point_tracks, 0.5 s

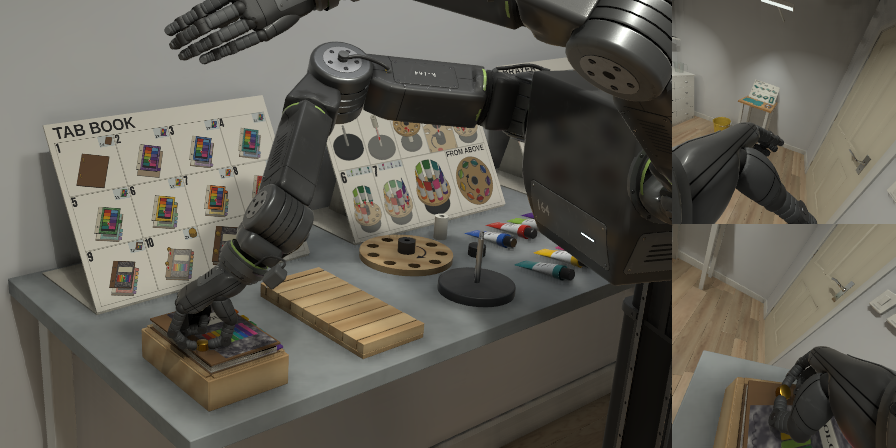R -173 164 1214, -3 94 34, -99 1 -12, 4, tips 15 27 90, 15 51 91, 5 37 58, -8 34 52, -17 33 47. L -141 -206 977, -81 35 47, 38 -31 87, 81, tips 13 10 103, 18 -89 104, 3 -90 105, -11 -90 102, -24 -88 86. Base. Camera 643, 4 -94 -35
0: (200.0, 263.8, 1.173)
1: (210.6, 348.9, 1.215)
2: (192.2, 349.3, 1.213)
3: (0.015, 0.027, 0.090)
4: (0.015, 0.051, 0.091)
5: (0.005, 0.037, 0.058)
6: (-0.008, 0.034, 0.052)
7: (-0.017, 0.033, 0.047)
10: (290.3, -29.3, 0.920)
11: (223.3, 20.1, 1.021)
12: (174.8, 32.1, 0.933)
13: (0.013, 0.010, 0.103)
14: (0.018, -0.089, 0.104)
15: (0.003, -0.090, 0.105)
16: (-0.011, -0.090, 0.102)
17: (-0.024, -0.088, 0.086)
base: (0.000, 0.000, 0.000)

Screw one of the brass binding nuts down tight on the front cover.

0: (201.5, 264.2, 1.171)
1: (213.1, 348.6, 1.216)
2: (191.3, 350.4, 1.209)
3: (0.014, 0.024, 0.090)
4: (0.015, 0.054, 0.092)
5: (0.005, 0.036, 0.058)
10: (290.3, -28.9, 0.920)
11: (223.2, 20.4, 1.020)
12: (174.6, 32.3, 0.932)
